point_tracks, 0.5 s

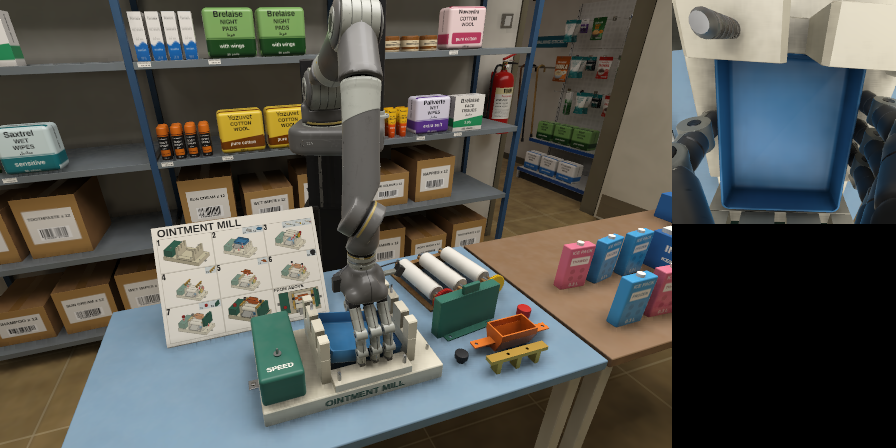R 58 241 843, 3 91 42, 30 39 -87, 128, tips 0 -74 176, 30 79 179, 0 77 177, -30 77 178. Base. Camera 664, -3 -90 -43
0: (360.5, 284.5, 0.793)
1: (349.6, 309.3, 0.908)
2: (373.2, 351.0, 0.779)
3: (0.000, -0.074, 0.176)
4: (0.030, 0.079, 0.179)
5: (0.000, 0.077, 0.177)
6: (-0.030, 0.077, 0.178)
base: (0.000, 0.000, 0.000)

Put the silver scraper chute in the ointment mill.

0: (357.5, 279.1, 0.787)
1: (346.5, 304.0, 0.907)
2: (370.9, 348.6, 0.764)
3: (0.000, -0.083, 0.176)
4: (0.030, 0.083, 0.178)
5: (0.000, 0.082, 0.178)
6: (-0.030, 0.082, 0.178)
